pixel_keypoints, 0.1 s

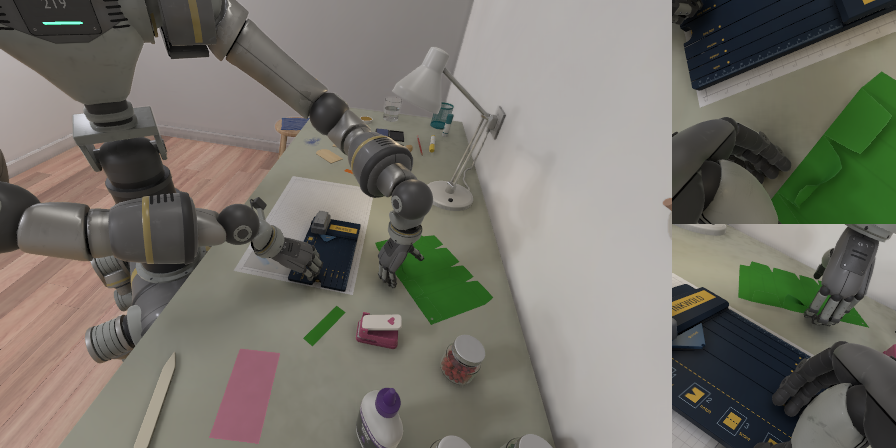R -76 90 698, 0 51 86, 99 11 -6, 31, tips 13 18 105, 18 61 105, 3 61 105, -11 62 102, -23 63 92. L 156 98 698, 56 55 62, 80 -55 -23, 63, tips 13 2 105, 17 -72 106, 3 -75 105, -11 -77 103, -23 -78 91. Camera 545, 5 -77 -64

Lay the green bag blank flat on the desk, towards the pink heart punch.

R460525504456558503475562505t500501499i500499500m500500500r499502502l500500500 L540522498583546496548579501t500500499i500483497m500487499r501496499l500497498
